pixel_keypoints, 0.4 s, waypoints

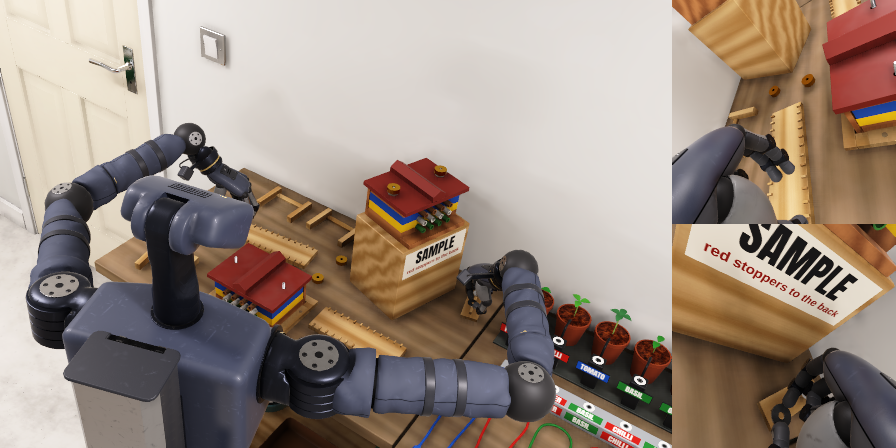R 303 177 1587, -6 79 61, -22 -61 76, 7, tips 18 31 107, 18 62 108, 7 44 67, -10 40 60, -21 39 54. L -247 -17 1742, -7 79 61, -99 -13 5, 40, tips 15 -20 124, 24 -74 125, 6 -75 125, -10 -40 66, -22 -39 59. Base. Camera 1153, 7 -79 -61

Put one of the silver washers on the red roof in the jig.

R626559442617628446614619443t500504498i501497498m500500497r500501498l500500499 L397426500384485500411490500t500500500i500501500m500500500r500500500l500500500
